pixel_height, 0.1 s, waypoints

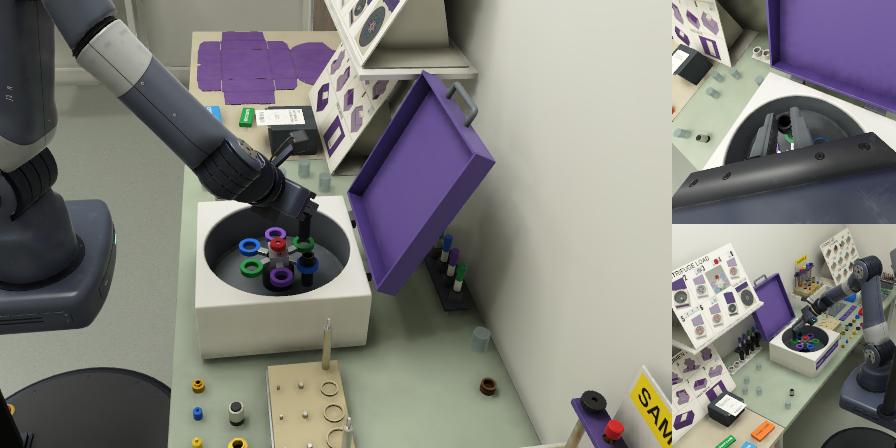R -19 605 836, 45 67 59, 79 1 -61, 20. Base. Camera 792, 3 61 79, 100 -6 0

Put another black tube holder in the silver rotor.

R303205184500500500495 B500500500
